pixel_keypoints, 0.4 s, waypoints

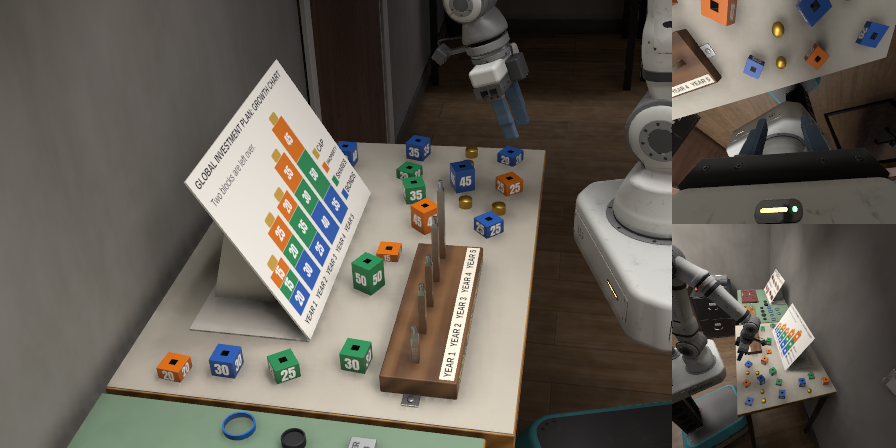R 295 -163 1479, 38 85 35, 45 -50 73, 48. Base. Camera 861, -8 -84 -54

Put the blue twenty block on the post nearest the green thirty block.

R647252621664352612683331604 B500500500
